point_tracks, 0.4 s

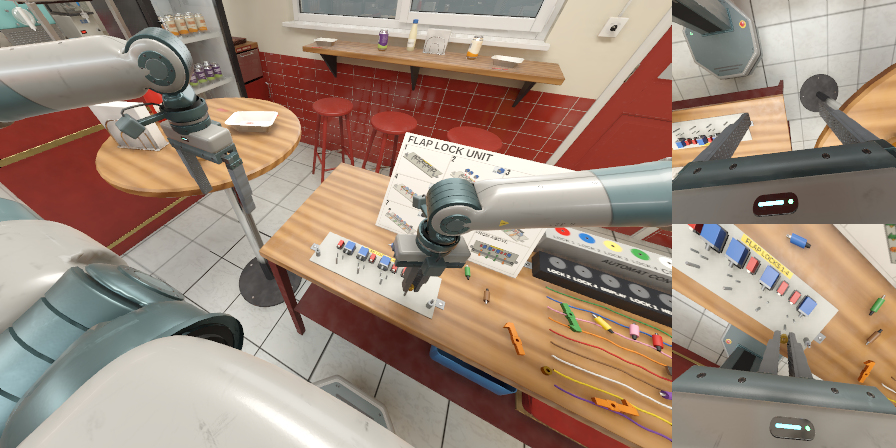R 180 147 538, 0 67 74, 100 2 -2, 14. L -253 -63 518, 0 67 74, -88 -36 32, 128. Base. Camera 574, 0 -67 -75
0: (424.7, 256.3, 0.448)
1: (402.9, 284.1, 0.538)
2: (417.1, 284.5, 0.537)
10: (203.1, 148.1, 0.429)
11: (203.6, 186.0, 0.542)
12: (250.0, 206.3, 0.495)
base: (0.000, 0.000, 0.000)

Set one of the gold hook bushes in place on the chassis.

0: (367.6, 232.3, 0.496)
1: (358.9, 260.5, 0.587)
2: (366.4, 262.5, 0.583)
10: (202.9, 148.2, 0.429)
11: (203.6, 186.1, 0.542)
12: (250.0, 206.3, 0.495)
